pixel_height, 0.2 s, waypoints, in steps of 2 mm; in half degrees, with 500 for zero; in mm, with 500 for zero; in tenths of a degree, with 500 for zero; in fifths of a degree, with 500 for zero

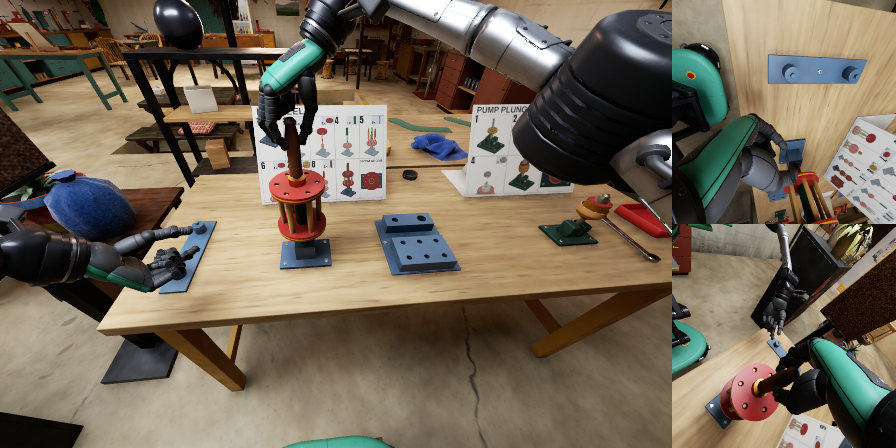R -71 157 385, 0 100 0, -92 0 -40, 16, tips 15 33 124, 24 65 125, 6 63 124, -11 43 56, -22 42 50. L -273 315 287, 66 14 74, 10 -99 10, 18, tips 15 -24 125, 15 -70 126, 6 -43 74, -10 -40 66, -22 -39 59. Base. Head -5 32. Camera 1247, 1 68 73, 100 -2 0

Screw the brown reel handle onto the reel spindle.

R292138545500544499485t502519493i497488496m500493497r500500500l501500501 L187241466500500500499t500499500i500500500m499500500r500500499l500500500 B500500500 E501499
